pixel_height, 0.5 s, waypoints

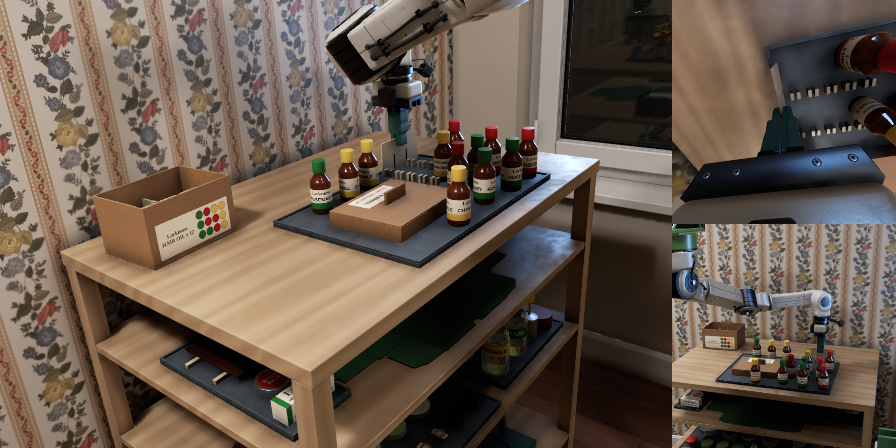R 108 343 1284, 1 100 0, 76 0 -65, 2. Base. Camera 412, -3 38 92, 100 8 0

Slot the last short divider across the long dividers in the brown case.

R391083188500502500498 B500500500
